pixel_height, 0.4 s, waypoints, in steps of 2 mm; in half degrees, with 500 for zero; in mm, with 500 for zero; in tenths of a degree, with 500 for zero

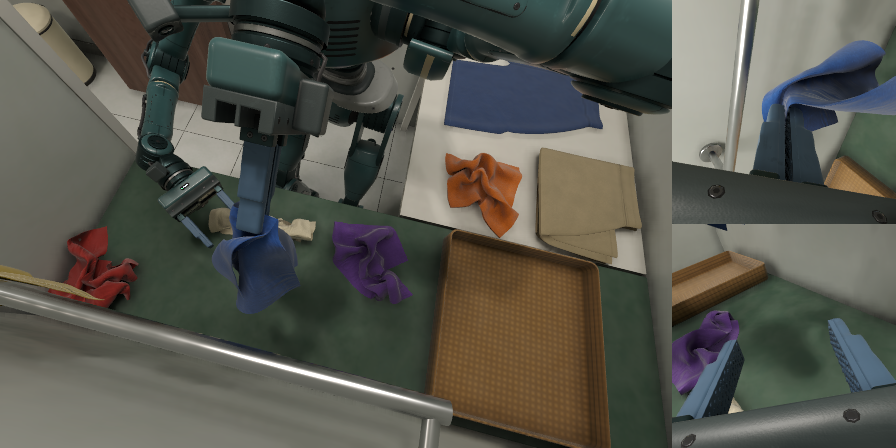R -198 589 210, 69 20 -69, -71 0 -71, 69. L -59 247 101, -19 62 -76, 16 78 60, 2. Base. Camera 1530, 4 93 36, 100 -5 0

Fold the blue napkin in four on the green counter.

R229231475491498490500 L251212645500500500498
